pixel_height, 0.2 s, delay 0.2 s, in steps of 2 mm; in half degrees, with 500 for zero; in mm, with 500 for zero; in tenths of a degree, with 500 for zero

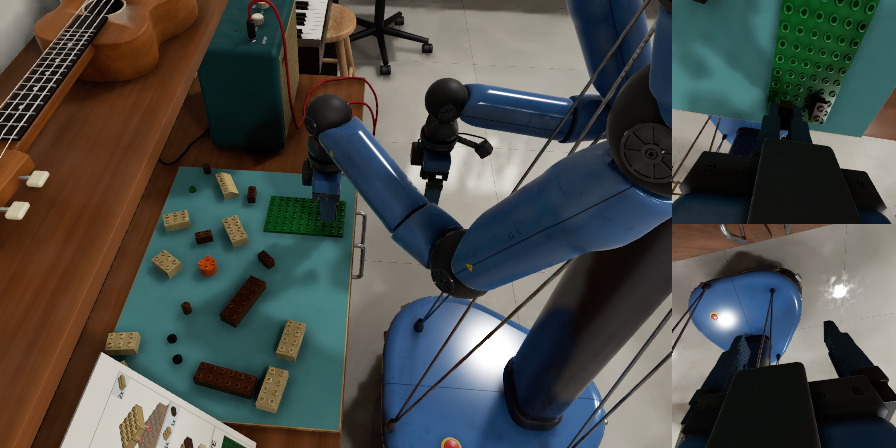R 200 769 761, 0 100 0, 8 0 100, 94. L -7 748 682, 0 100 0, 8 0 100, 14. Base. Camera 1510, 1 76 65, 100 -1 0

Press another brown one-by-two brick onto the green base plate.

R427189370 L327212377500501500486 B500500500
